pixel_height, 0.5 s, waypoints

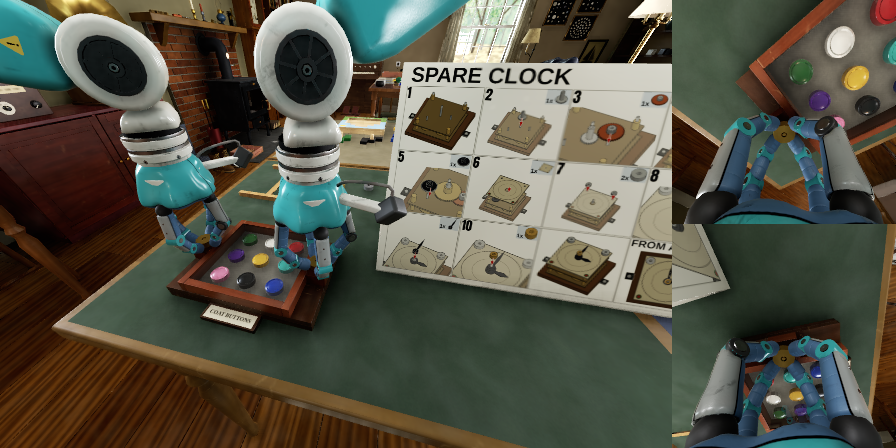R -26 222 212, 1 100 -1, -95 0 -30, 18, tips 0 -16 121, 16 0 121, 0 15 120, -15 0 120. L -200 222 257, -1 100 1, 99 1 -11, 16, tips 0 16 123, 15 0 123, 0 -14 123, -15 0 123. Base. Head -10 37. Camera 270, 0 60 80, 100 0 0

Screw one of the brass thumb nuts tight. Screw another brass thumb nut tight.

R316260048500620500485t500508496i486500493m500488493r514500493 L203239047499620500486t500485492i478500488m501522487r519500489 B500500500
